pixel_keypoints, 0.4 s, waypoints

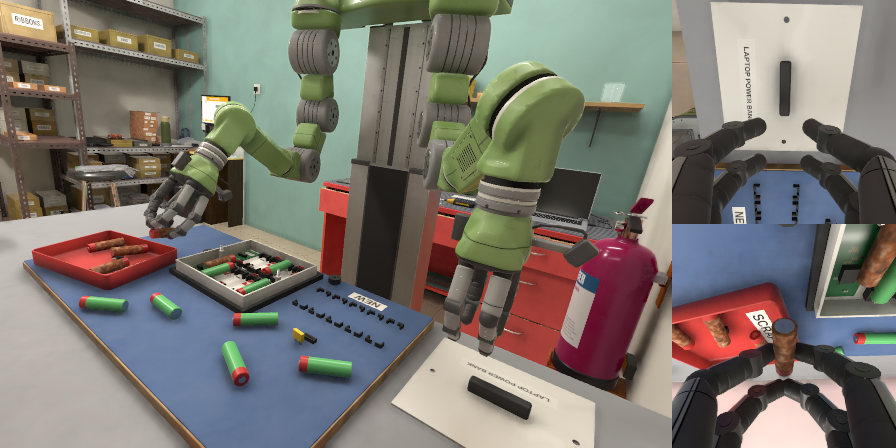R -325 4 640, -46 84 -29, 79 24 -56, 10, tips 19 -12 145, 18 14 145, -18 4 145, -18 -5 145. L 171 127 419, -9 95 29, -61 18 -77, 31, tips 19 24 147, 18 -24 147, -18 -24 146, -18 24 146. Base. Camera 314, 9 -96 -28

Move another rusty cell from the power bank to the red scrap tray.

R312429467263502447267506455t500540470i500447451m500450446r500549447 L660515500t500500500i500500500m500500500r500500500 B500500500
